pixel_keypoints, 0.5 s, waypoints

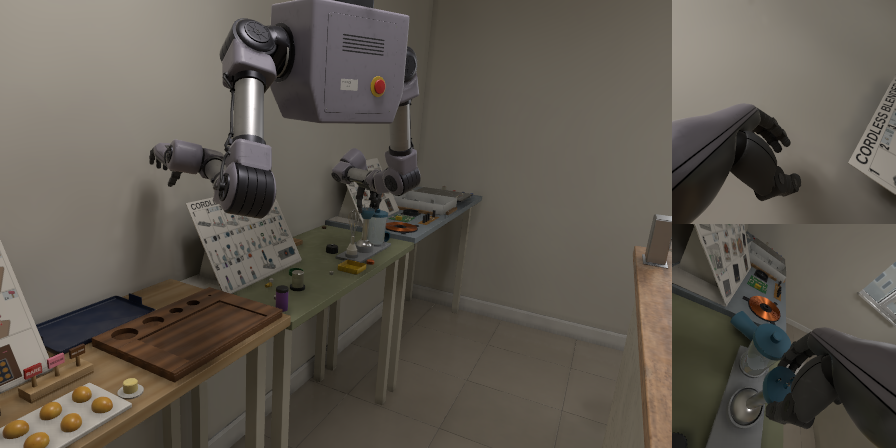R 120 -59 1943, -6 96 26, 76 -12 64, 48, tips 14 13 124, 23 74 125, 5 77 125, -12 43 56, -28 39 51. L -459 -137 1386, -44 56 70, 24 83 -51, 40, tips 15 -19 124, 23 -74 125, 5 -75 125, -13 -75 122, -34 -75 109. Base. Camera 1393, 6 -97 -26

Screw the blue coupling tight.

R532433499523477508537479489t505544486i498477494m500479494r500500500l500500501 L344382500335436501334414498t500500500i500500500m500501500r500500500l500500500 B500500500
